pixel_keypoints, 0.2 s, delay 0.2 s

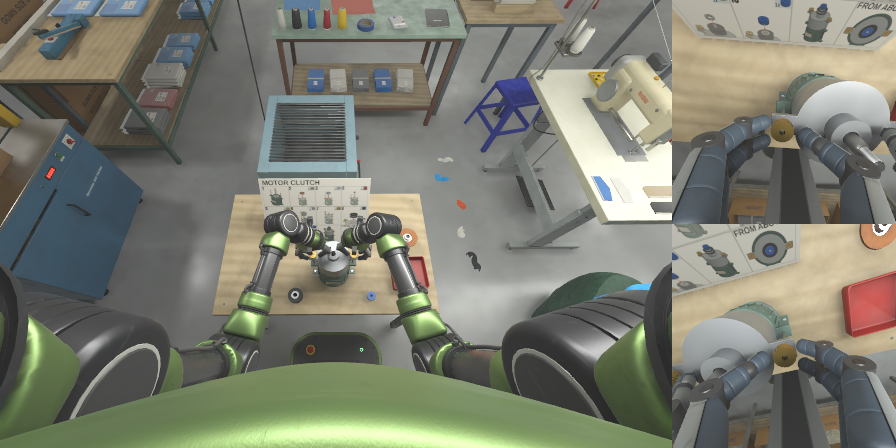R 62 102 936, 1 46 89, 99 12 -8, 29, tips 0 -24 145, 12 22 146, -12 22 147. L -79 105 935, -1 45 89, 100 2 0, 30, tips 0 25 145, 12 -22 146, -12 -22 146. Base. Head 0 63. Camera 1824, 0 -45 -89

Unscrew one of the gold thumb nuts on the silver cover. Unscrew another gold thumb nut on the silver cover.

R519521501513536506521548496t500505500i500496501m500495500 L474523501480549494472538507t500496500i500504500m500504500
